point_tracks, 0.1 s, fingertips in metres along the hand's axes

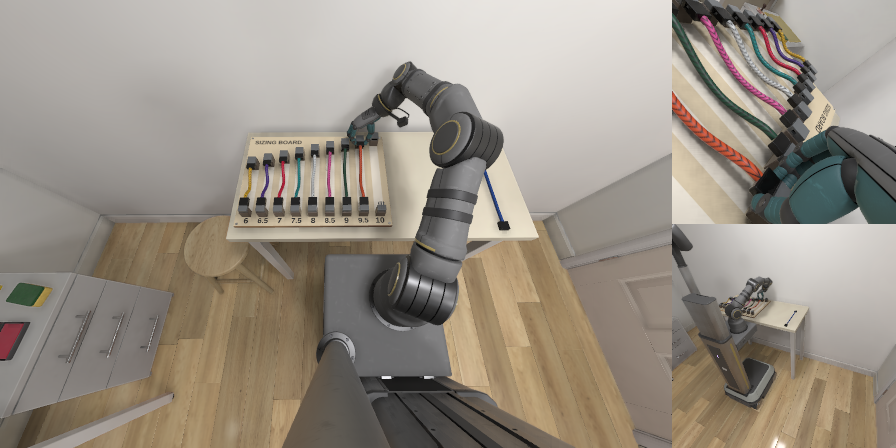R 81 -276 744, 0 42 91, -100 6 -3, 20, tips 21 24 104, 17 57 105, 4 56 105. Base. Head 0 66. Camera 1415, 0 -41 -91
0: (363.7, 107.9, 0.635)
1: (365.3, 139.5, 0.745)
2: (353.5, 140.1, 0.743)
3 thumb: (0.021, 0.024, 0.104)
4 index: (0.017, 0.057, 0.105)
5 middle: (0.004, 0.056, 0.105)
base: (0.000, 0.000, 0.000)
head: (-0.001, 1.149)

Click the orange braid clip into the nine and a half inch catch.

0: (363.5, 108.3, 0.634)
1: (363.0, 139.7, 0.744)
2: (355.6, 140.1, 0.743)
3 thumb: (0.016, 0.048, 0.094)
4 index: (0.017, 0.038, 0.099)
5 middle: (0.004, 0.048, 0.102)
